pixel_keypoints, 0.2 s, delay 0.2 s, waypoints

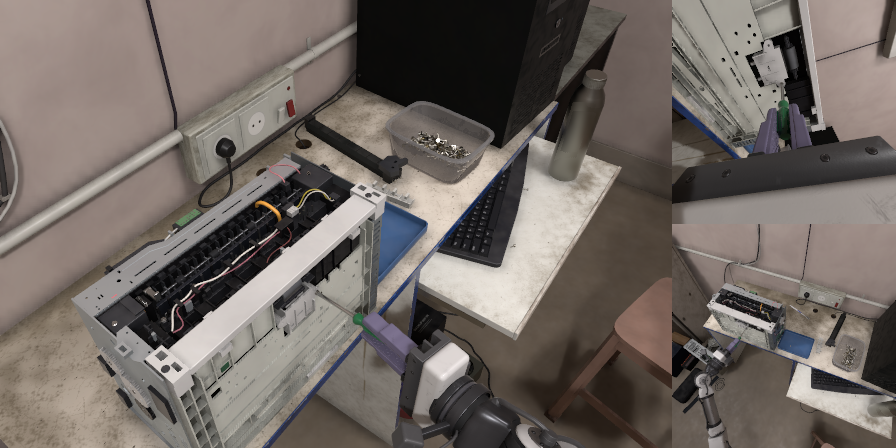R 47 129 689, -65 -51 56, 3 -75 -66, 15. Camera 1521, -1 -71 -70

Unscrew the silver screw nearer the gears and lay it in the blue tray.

R610755501536663494537647509
